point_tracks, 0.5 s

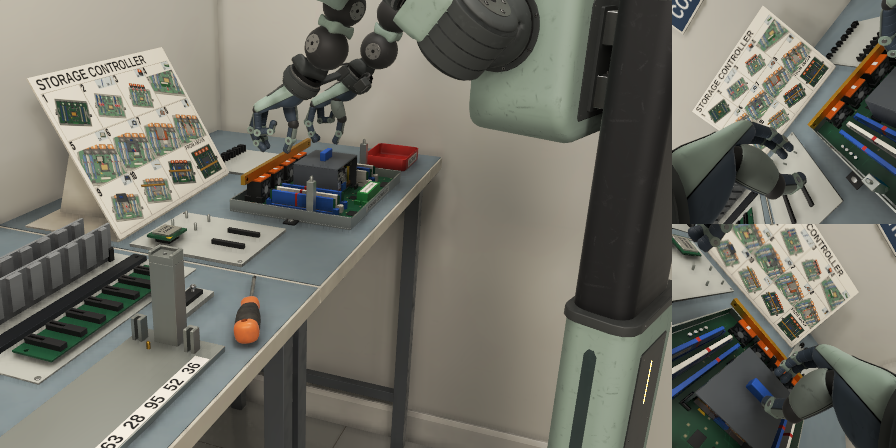R -21 -171 1477, -4 94 35, -93 -15 32, 28, tips 13 19 104, 20 59 105, 5 60 105, -8 34 55. L -105 -137 1302, -3 93 37, 93 15 -33, 29, tips 12 -19 104, 20 -60 105, 6 -60 106, -8 -34 55. Base. Camera 481, 2 -93 -36
0: (326.5, 75.3, 1.436)
1: (336.0, 137.8, 1.470)
2: (313.3, 135.0, 1.485)
3: (0.013, 0.019, 0.104)
4: (0.020, 0.059, 0.105)
5: (0.005, 0.060, 0.105)
6: (-0.008, 0.034, 0.055)
10: (274.4, 75.4, 1.258)
11: (287.3, 146.0, 1.294)
12: (262.1, 142.7, 1.310)
13: (0.012, -0.019, 0.104)
14: (0.020, -0.060, 0.105)
15: (0.006, -0.060, 0.106)
16: (-0.008, -0.034, 0.055)
base: (0.000, 0.000, 0.000)

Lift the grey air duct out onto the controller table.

0: (326.4, 77.0, 1.437)
1: (335.8, 139.3, 1.470)
2: (313.4, 136.6, 1.485)
4: (0.020, 0.060, 0.105)
5: (0.006, 0.060, 0.105)
6: (-0.009, 0.034, 0.055)
10: (274.4, 75.3, 1.259)
11: (287.3, 145.9, 1.295)
12: (262.2, 142.6, 1.311)
13: (0.012, -0.020, 0.104)
14: (0.020, -0.060, 0.106)
